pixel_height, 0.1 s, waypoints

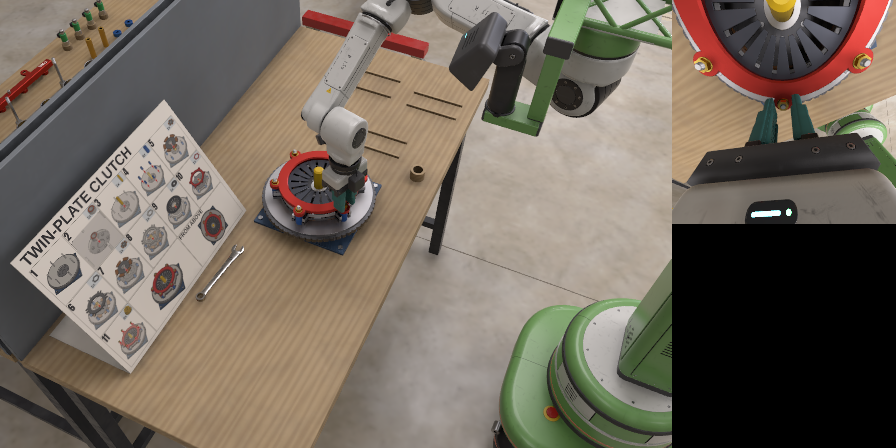R 21 1140 961, 0 100 0, 71 0 70, 23. Base. Camera 1250, 0 79 62, 100 0 0

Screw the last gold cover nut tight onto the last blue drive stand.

R343201111500418500500 B500500500
